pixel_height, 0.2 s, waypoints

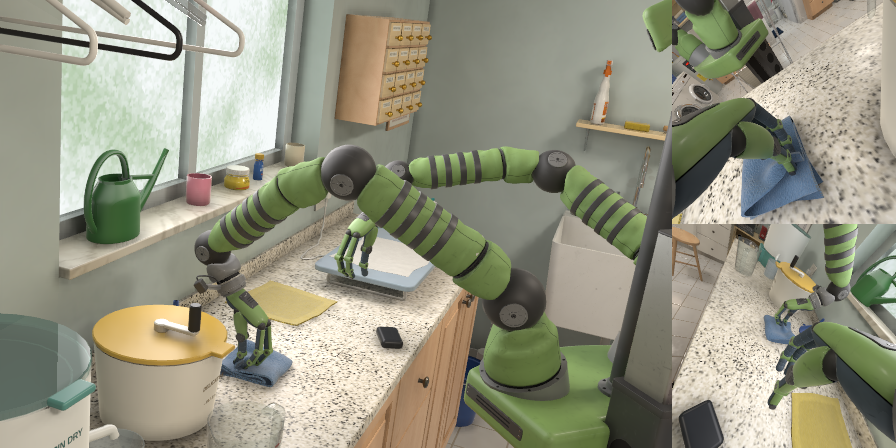R 123 616 1744, -3 100 -2, -72 -3 -69, 36, tips 15 15 147, 23 67 143, 6 67 144. L -113 762 1506, -4 100 1, -95 -4 32, 7, tips 15 -28 147, 24 -49 144, 6 -51 144. Camera 792, 3 28 96, 99 -11 0

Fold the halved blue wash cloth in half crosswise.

R357270176t500500500i500500500m500500500 L243360030500500500493t500499500i500506500m500506500
